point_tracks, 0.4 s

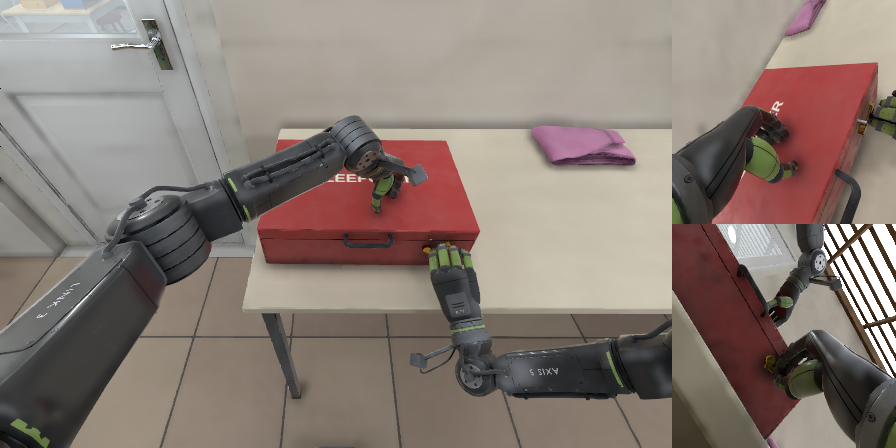R 214 67 671, 13 -57 81, -43 -77 -48, 7, tips 16 36 124, 21 58 125, 3 57 126, -13 53 121, -28 55 109. L 104 -51 690, 1 66 75, -59 62 -53, 40, tips 15 -19 125, 21 -74 125, 4 -75 125, -13 -75 122, -27 -77 109. Base. Head 0 48. Camera 614, 0 -67 -74
0: (447.7, 300.3, 0.574)
1: (440.6, 260.4, 0.678)
2: (436.9, 250.8, 0.665)
3: (0.016, 0.036, 0.124)
4: (0.021, 0.058, 0.125)
5: (0.003, 0.057, 0.126)
6: (-0.013, 0.053, 0.121)
7: (-0.028, 0.055, 0.109)
10: (390.5, 152.4, 0.599)
11: (376.6, 207.2, 0.674)
12: (391.0, 190.8, 0.706)
13: (0.015, -0.019, 0.125)
14: (0.021, -0.074, 0.125)
15: (0.004, -0.075, 0.125)
16: (-0.013, -0.075, 0.122)
17: (-0.027, -0.077, 0.109)
base: (0.000, 0.000, 0.000)
head: (0.001, 0.837)

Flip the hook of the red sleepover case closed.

0: (446.9, 302.0, 0.577)
1: (441.0, 257.2, 0.674)
2: (436.6, 251.2, 0.665)
3: (0.018, 0.058, 0.114)
4: (0.020, 0.046, 0.120)
5: (0.004, 0.050, 0.122)
6: (-0.013, 0.052, 0.121)
7: (-0.028, 0.054, 0.109)
10: (389.5, 158.2, 0.608)
11: (377.8, 209.4, 0.687)
12: (388.6, 196.8, 0.711)
13: (0.018, -0.025, 0.125)
14: (0.021, -0.074, 0.126)
16: (-0.013, -0.074, 0.122)
